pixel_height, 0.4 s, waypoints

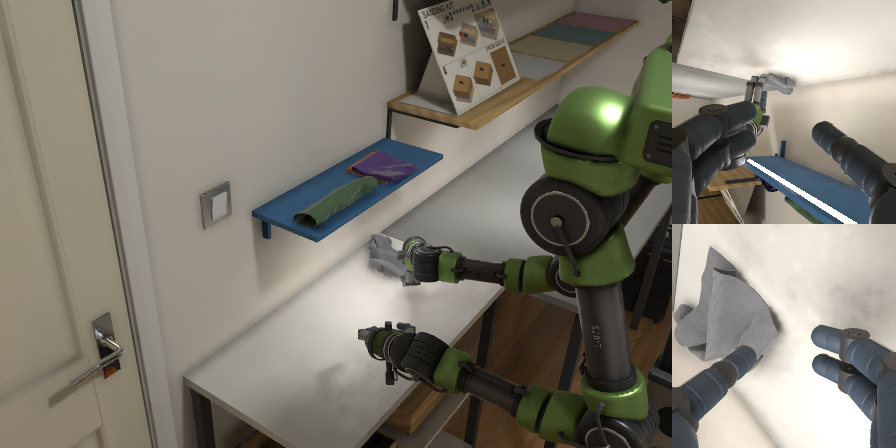R 210 1030 1540, -7 82 57, 11 58 -81, 39, tips 0 -29 145, 12 28 146, -12 28 146. L 124 933 1152, 8 45 89, -100 2 7, 40, tips 0 29 146, 12 -28 147, -12 -28 147. Camera 1093, 1 50 87, 100 -1 0

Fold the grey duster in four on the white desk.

R401263059478529535501t500500500i500500500m500500500 L386333153502499498499t500499500i500500500m500500500
